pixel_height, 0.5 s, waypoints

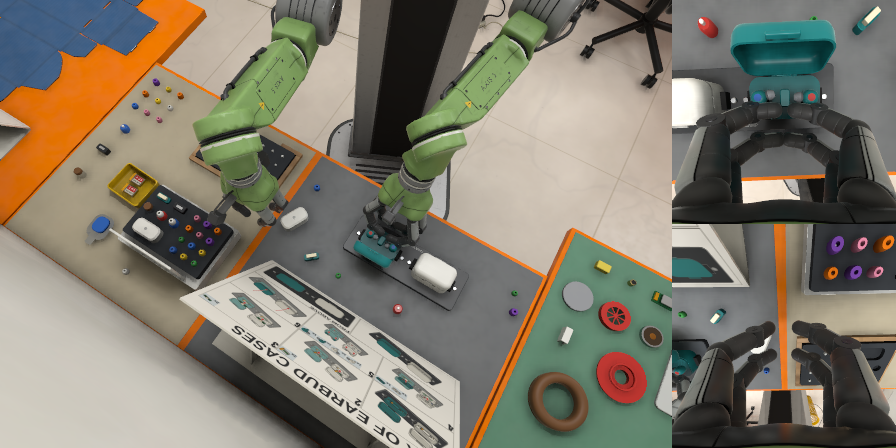R -144 763 315, 0 100 0, -85 0 52, 17, tips 19 -17 146, 18 17 146, -18 16 146, -18 -17 147. L 104 822 288, -20 93 -30, -81 1 58, 4, tips 19 10 131, 18 -10 131, -18 -6 130, -18 6 130. Base. Camera 853, 0 94 35, 100 0 0

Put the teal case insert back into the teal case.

R258208090500500500501t500500500i500500500m500500500r500500500 L387232030500499500502t500502500i500499500m500499500r500501500
